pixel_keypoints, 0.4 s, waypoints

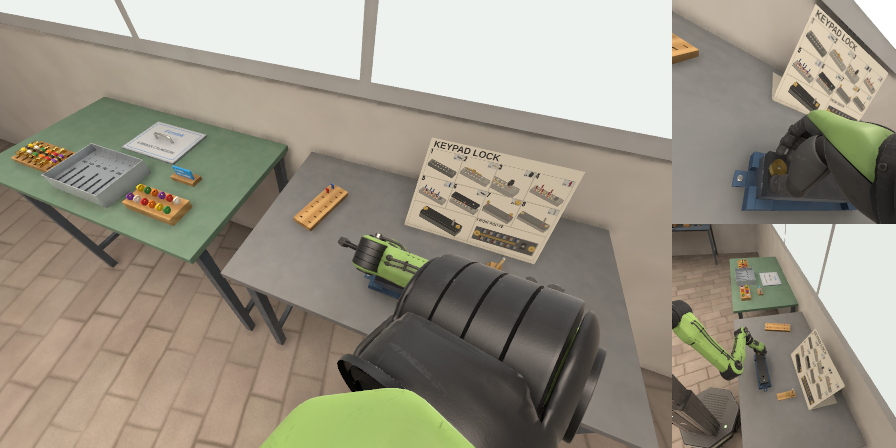R 138 119 807, 0 62 78, 70 -56 44, 28, tips 15 24 124, 24 67 125, 6 67 124, -10 42 57. Base. Head -46 52. Camera 785, 0 -62 -78

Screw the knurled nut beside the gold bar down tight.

R553526498548574492545548508t500500500i500503500m500502501r500498509 B500500500
